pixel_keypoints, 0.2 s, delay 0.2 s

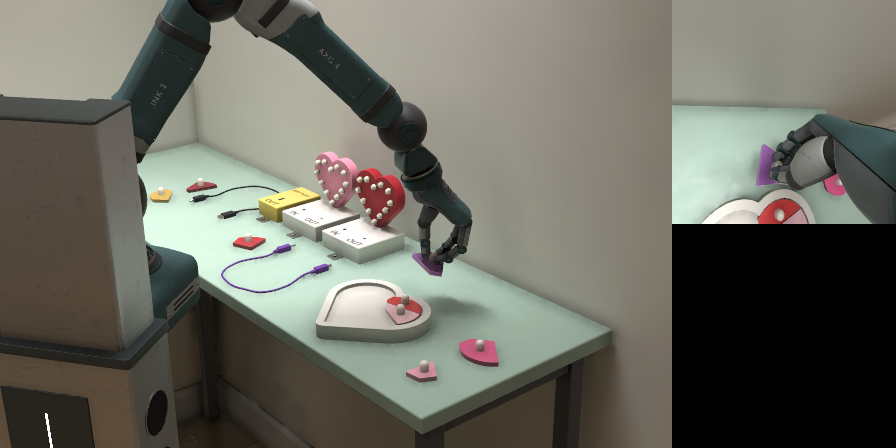R 160 45 1679, -25 81 53, 96 28 1, 7, tips 15 36 125, 24 57 126, 6 58 126. Base. Camera 775, -3 -93 -38

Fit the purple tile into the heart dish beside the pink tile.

R604479467575548483585559480t500505499i500498499m500497498 B500500500
